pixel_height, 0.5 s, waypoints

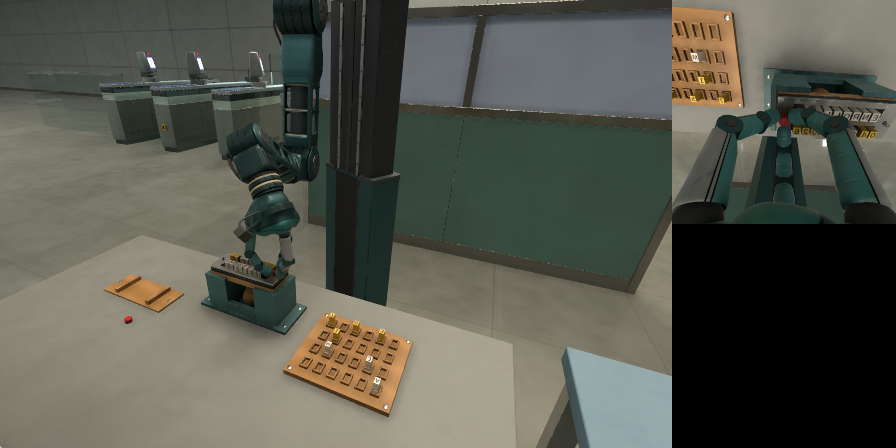R -113 365 553, 0 100 0, -63 0 77, 14, tips 0 -15 152, 13 8 152, -13 8 152. Base. Camera 486, 1 43 90, 100 -2 0

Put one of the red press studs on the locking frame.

R275265127500500500503t500499500i502501500m499501500 B500500500
